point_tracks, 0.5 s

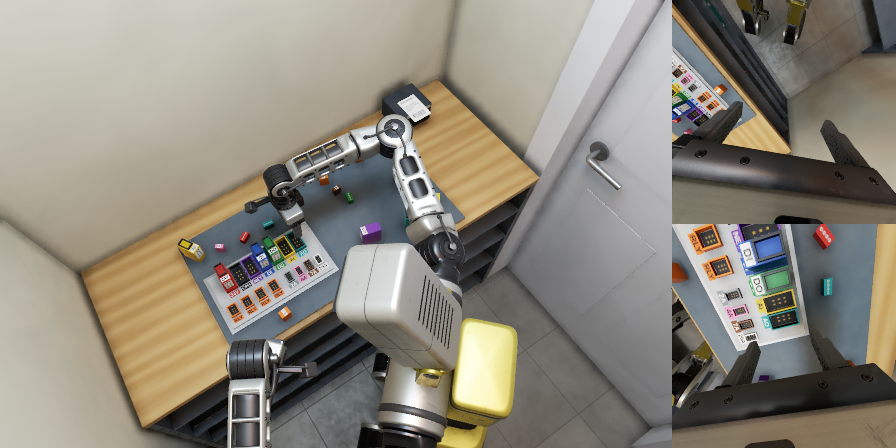R -122 -3 1332, 5 47 88, -52 -74 43, 70. L -120 310 949, 7 48 88, -24 86 -45, 110. Base. Camera 1301, -6 -48 -88
0: (283.3, 199.1, 1.226)
1: (297.8, 234.5, 1.312)
2: (281.9, 209.7, 1.351)
10: (260.1, 371.1, 0.844)
11: (262.3, 419.6, 0.920)
12: (282.1, 351.3, 0.979)
base: (0.000, 0.000, 0.000)

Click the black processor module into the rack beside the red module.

0: (337.7, 170.1, 1.257)
1: (348.1, 206.9, 1.343)
2: (332.6, 182.8, 1.382)
10: (260.2, 371.0, 0.844)
11: (262.4, 419.5, 0.920)
12: (282.2, 351.2, 0.979)
